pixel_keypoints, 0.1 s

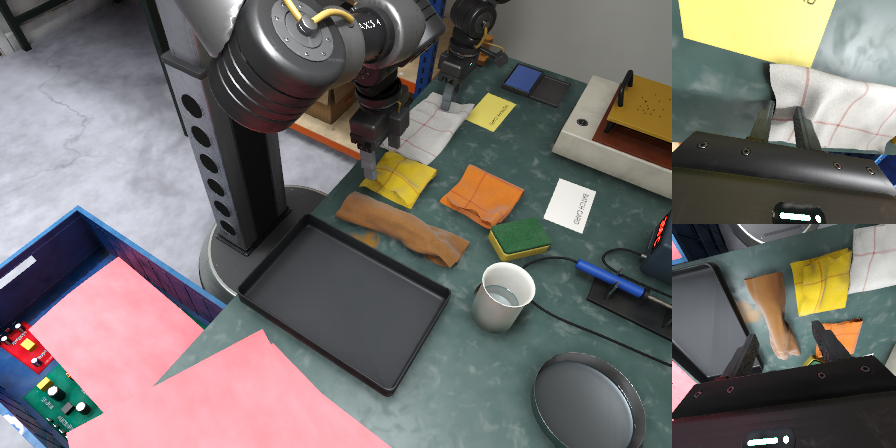R 81 -117 826, 12 59 80, 54 -72 45, 75. L 275 -297 1148, -7 68 73, -57 57 -59, 28. Base. Camera 741, 0 -61 -79

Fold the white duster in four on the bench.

R542317500 L624248500607324501614313498 B500500500
